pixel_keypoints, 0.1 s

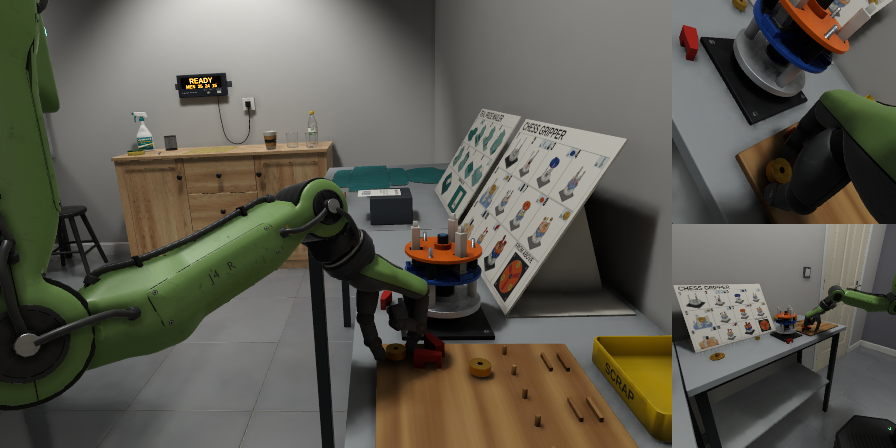R 77 159 615, 9 98 18, 91 -15 38, 17, tips 15 25 124, 15 69 125, 7 44 67, -10 42 59. Base. Camera 352, -5 -96 -27

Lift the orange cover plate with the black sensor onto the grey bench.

R551538496543677495572667497t500500500i500501500m500500506r500499506 B500500500
